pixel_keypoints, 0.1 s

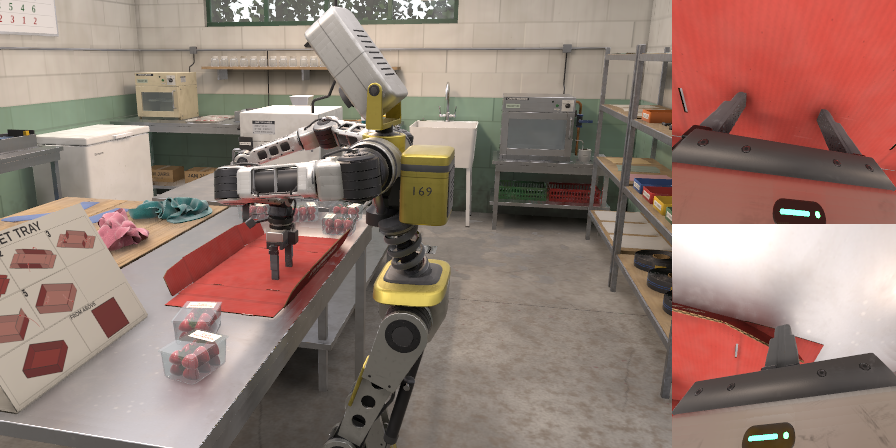R -295 -1 2033, -1 97 26, -25 -26 93, 0. L -150 125 1730, 1 97 26, 26 -25 93, 100. Base. Camera 586, 0 -97 -26

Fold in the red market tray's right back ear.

R418449487419504485417501489 L444512502452562504436585500 B500500500
